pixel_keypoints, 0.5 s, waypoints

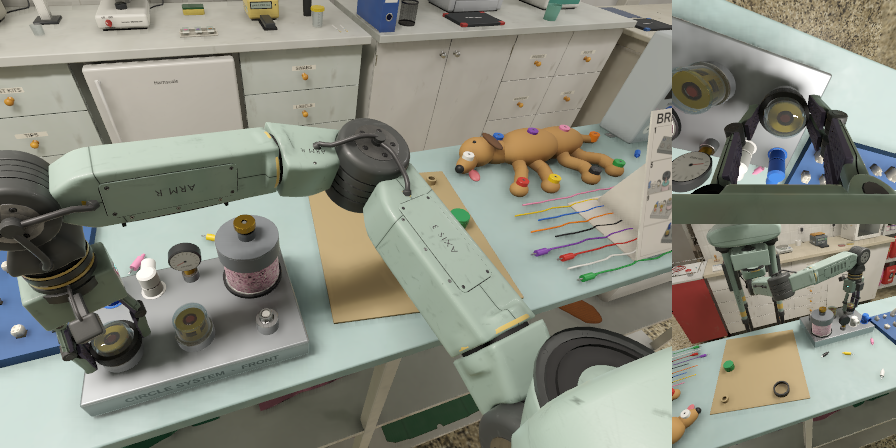R -301 156 499, -6 72 69, -80 38 -46, 59. Base. Camera 558, 5 -72 -69

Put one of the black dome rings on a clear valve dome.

R243594512308653506251694514 B500500500
